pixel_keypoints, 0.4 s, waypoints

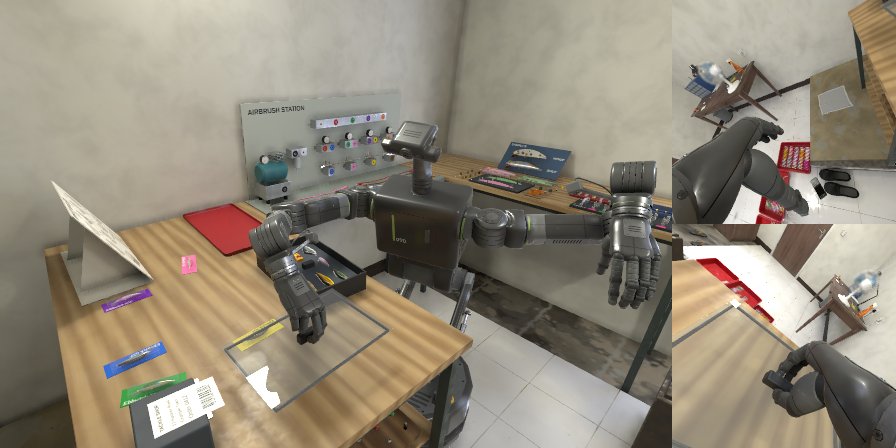R -58 236 788, 0 91 41, 68 30 -67, 13, tips 15 33 124, 23 61 125, 6 61 125, -10 42 56, -22 41 51. L 554 122 731, 0 91 41, 37 -38 85, 96, tips 15 12 123, 21 -106 124, 4 -106 125, -13 -107 122, -28 -104 102. Base. Camera 625, 0 -91 -41

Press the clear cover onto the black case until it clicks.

R481540551478607539485611555t502519493i498489496m500490496r500501500l501499501 L789508501762567501778610501 B500500500
